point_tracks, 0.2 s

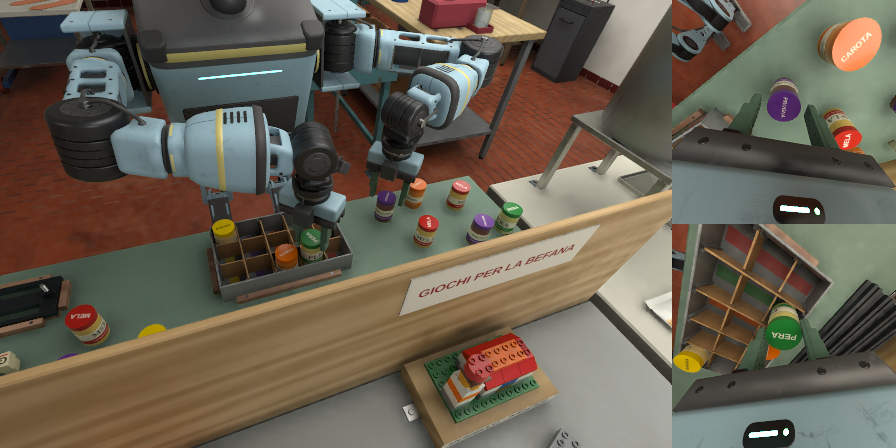R -48 30 718, -6 70 72, 91 33 -25, 45. L 121 -67 855, -6 70 71, 91 34 -25, 60. Base. Camera 631, 6 -70 -72
0: (311.4, 192.6, 0.632)
1: (296.3, 232.9, 0.726)
2: (325.4, 244.1, 0.710)
10: (395.5, 151.6, 0.770)
11: (402.6, 199.9, 0.845)
12: (370.4, 189.1, 0.865)
base: (0.000, 0.000, 0.000)

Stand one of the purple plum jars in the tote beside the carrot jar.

0: (311.2, 201.2, 0.647)
1: (297.4, 240.0, 0.740)
2: (324.1, 250.3, 0.725)
10: (394.8, 154.3, 0.775)
11: (401.9, 202.1, 0.850)
12: (369.9, 191.3, 0.870)
